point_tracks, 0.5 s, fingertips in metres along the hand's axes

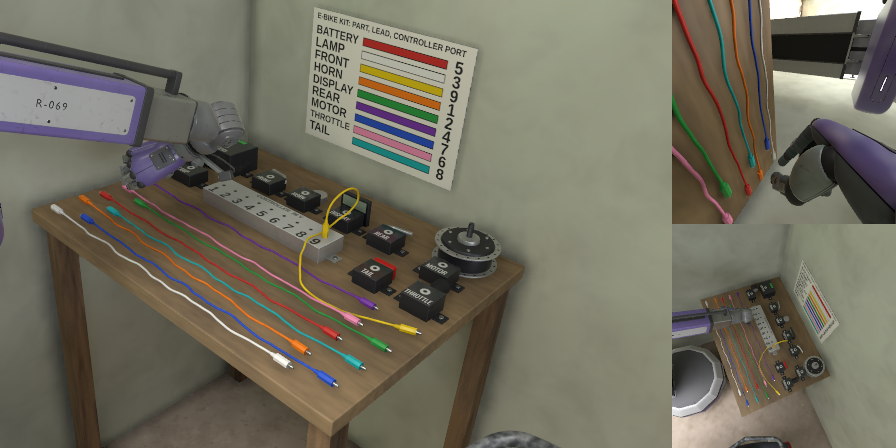R -392 -82 1278, -59 19 79, -66 45 -60, 0, tips 15 37 122, 16 63 122, 6 36 87, -9 32 78, -19 32 71. Base. Camera 663, 9 -87 -48
0: (159.4, 165.7, 1.183)
1: (140.7, 179.3, 1.284)
2: (132.1, 183.5, 1.272)
3 thumb: (0.015, 0.037, 0.122)
4 index: (0.016, 0.063, 0.122)
5 middle: (0.006, 0.036, 0.087)
6 ring: (-0.009, 0.032, 0.078)
7 little: (-0.019, 0.032, 0.071)
base: (0.000, 0.000, 0.000)

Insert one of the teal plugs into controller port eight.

0: (149.4, 184.2, 1.214)
1: (124.0, 191.7, 1.306)
2: (115.3, 194.8, 1.292)
3 thumb: (0.015, 0.043, 0.120)
4 index: (0.017, 0.055, 0.121)
5 middle: (0.006, 0.036, 0.085)
6 ring: (-0.009, 0.031, 0.077)
7 little: (-0.018, 0.032, 0.070)
